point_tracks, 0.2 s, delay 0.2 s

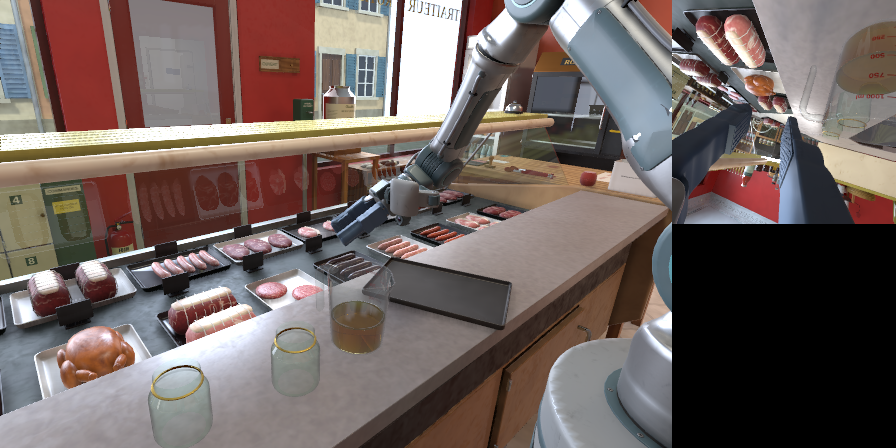R 17 25 821, -80 60 -5, 33 36 -87, 38. Camera 473, 2 -94 -33
0: (389.5, 200.4, 0.827)
1: (338.7, 229.9, 0.846)
2: (348.5, 240.7, 0.795)

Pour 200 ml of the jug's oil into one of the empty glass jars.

0: (383.3, 210.1, 0.867)
1: (336.9, 242.2, 0.852)
2: (354.0, 251.3, 0.808)
